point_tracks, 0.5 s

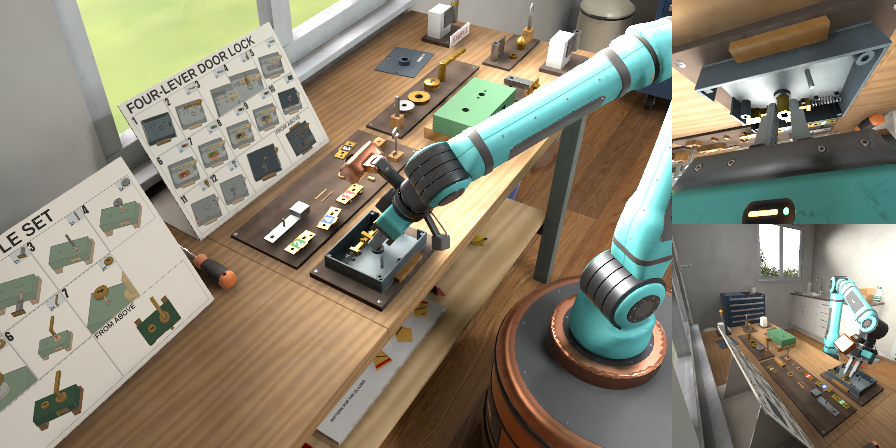R 81 27 1249, -36 47 80, -58 55 -59, 17. Camera 1737, -5 -75 -65
0: (407.3, 205.9, 1.152)
1: (383.7, 232.1, 1.260)
2: (372.9, 243.3, 1.238)

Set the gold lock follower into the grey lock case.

0: (396.4, 200.2, 1.160)
1: (379.8, 236.3, 1.259)
2: (374.0, 242.4, 1.247)
